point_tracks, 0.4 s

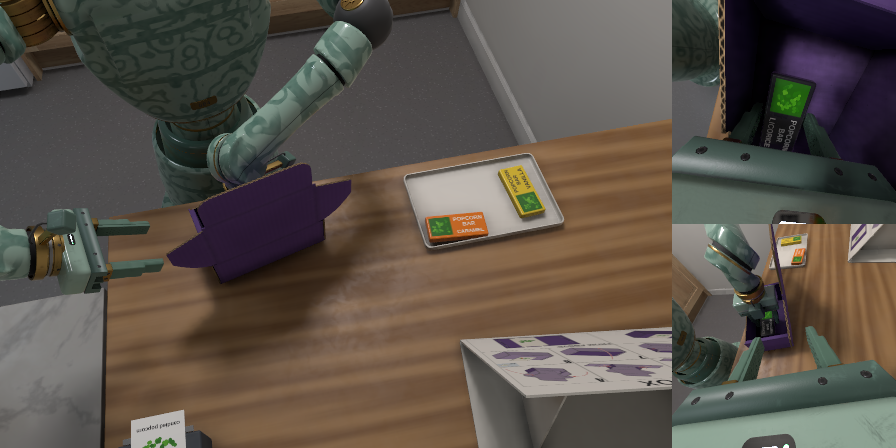R -276 33 776, 74 -3 67, 45 76 -47, 60. L -148 3 1001, 1 50 87, 44 78 -45, 58. Base. Camera 876, -2 -51 -86
0: (55.4, 250.7, 0.696)
1: (137.9, 224.6, 0.795)
2: (153.6, 267.2, 0.757)
10: (245.9, 189.3, 0.897)
11: (263.9, 241.1, 0.983)
12: (248.4, 208.5, 1.019)
base: (0.000, 0.000, 0.000)

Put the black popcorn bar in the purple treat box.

0: (55.6, 250.6, 0.696)
1: (138.1, 224.6, 0.795)
2: (153.8, 267.1, 0.757)
10: (241.3, 172.4, 0.855)
11: (260.5, 227.9, 0.942)
12: (244.5, 194.4, 0.977)
